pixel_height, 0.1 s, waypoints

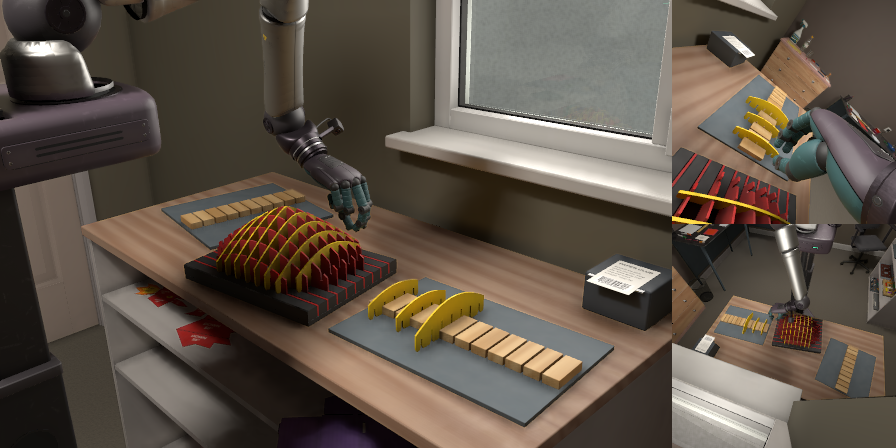R 14 477 1208, 16 97 -16, 70 -22 -67, 10, tips 15 35 124, 24 59 125, 6 59 125, -10 40 66, -21 39 60. Base. Camera 632, -1 37 93, 100 4 0

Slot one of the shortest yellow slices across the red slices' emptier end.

R379245123501499500499t500500500i500500501m500500500r500500500l500501500 B500501500
